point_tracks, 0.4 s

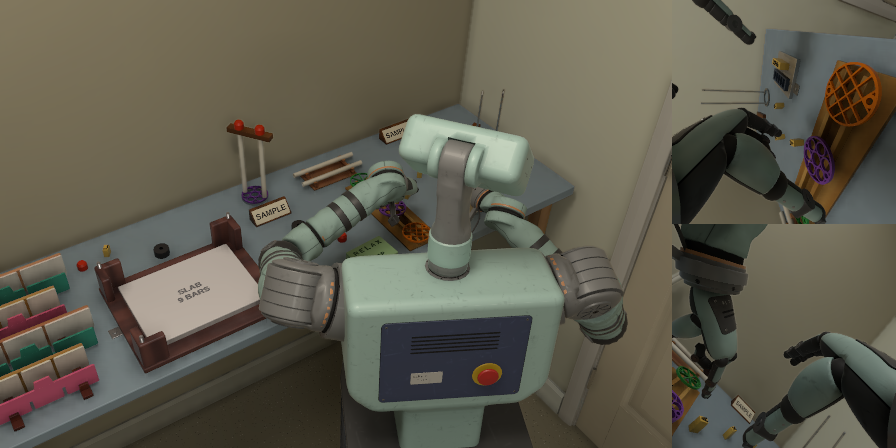R 248 -103 1729, -35 0 94, -35 -93 -14, 81, tips 13 -10 103, 18 89 104, 3 90 105. L 141 -60 1796, -31 30 90, -84 35 -41, 60, tips 13 11 103, 13 -89 104, 5 -36 62. Base. Camera 1221, 0 -75 -66
0: (470.6, 175.0, 1.616)
1: (450.9, 198.3, 1.735)
2: (436.2, 157.3, 1.722)
3: (0.013, -0.010, 0.103)
4: (0.018, 0.089, 0.104)
5: (0.003, 0.090, 0.105)
10: (414.5, 180.2, 1.688)
11: (380.2, 203.7, 1.780)
12: (407.7, 192.3, 1.813)
13: (0.013, 0.011, 0.103)
14: (0.013, -0.089, 0.104)
15: (0.005, -0.036, 0.062)
base: (0.000, 0.000, 0.000)

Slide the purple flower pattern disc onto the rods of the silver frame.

0: (470.5, 175.2, 1.617)
1: (450.8, 198.5, 1.736)
2: (436.1, 157.5, 1.722)
10: (416.8, 185.0, 1.721)
11: (383.4, 206.9, 1.815)
12: (411.1, 196.3, 1.846)
13: (0.013, 0.010, 0.103)
14: (0.014, -0.089, 0.104)
